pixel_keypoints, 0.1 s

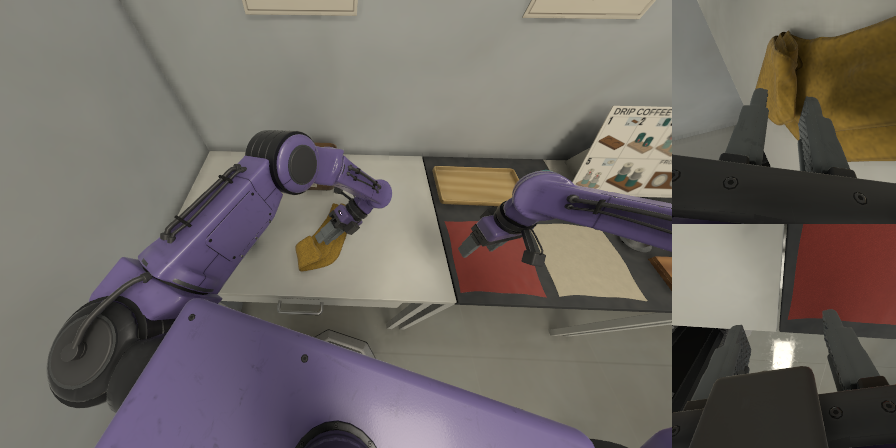R 360 60 569, 0 53 85, 97 -19 12, 64. L -38 45 698, -71 62 33, 55 19 82, 29. Base. Head 17 58. Camera 1474, 0 -53 -85

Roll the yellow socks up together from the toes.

R670496498 L504471411491511464475513457 E499500
